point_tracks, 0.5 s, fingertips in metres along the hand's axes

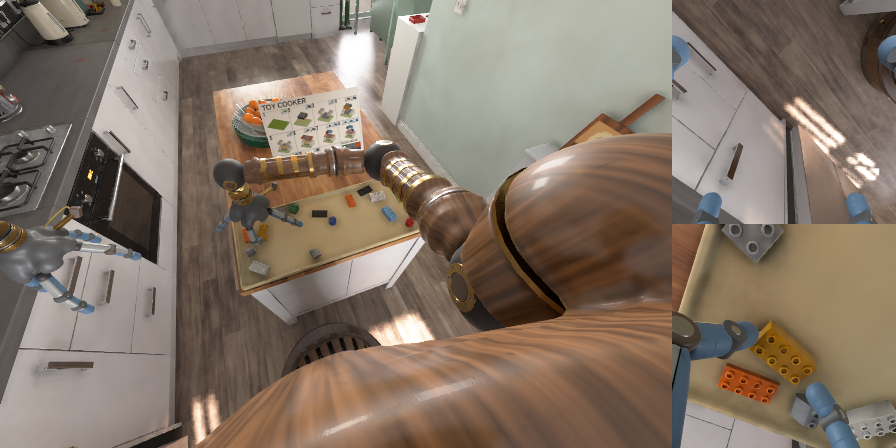R -278 17 832, 0 52 85, 6 85 -52, 67, tips 0 -43 179, 146 0 158, 0 44 179, -146 0 157. L -683 131 624, 0 53 85, 91 -35 22, 195, tips 0 110 179, 110 0 179, 0 -110 179, -110 0 179. Camera 765, 0 -52 -85
0: (249.5, 209.0, 0.730)
1: (261.4, 217.7, 0.855)
2: (258.7, 238.0, 0.810)
3 thumb: (0.000, -0.043, 0.179)
4 index: (0.146, 0.000, 0.158)
5 middle: (0.000, 0.044, 0.179)
6 ring: (-0.146, 0.000, 0.157)
10: (42.1, 252.2, 0.522)
11: (132.7, 255.2, 0.648)
12: (43.6, 286.1, 0.600)
13 thumb: (0.000, 0.110, 0.179)
14 index: (0.110, 0.000, 0.179)
15 middle: (0.000, -0.110, 0.179)
16 ring: (-0.110, 0.000, 0.179)

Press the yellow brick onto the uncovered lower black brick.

0: (251.0, 211.5, 0.743)
1: (262.5, 219.7, 0.868)
2: (259.9, 239.9, 0.822)
3 thumb: (0.000, -0.044, 0.179)
4 index: (0.146, 0.000, 0.157)
6 ring: (-0.145, 0.000, 0.158)
10: (42.1, 252.2, 0.522)
11: (132.8, 255.3, 0.648)
12: (43.5, 286.2, 0.600)
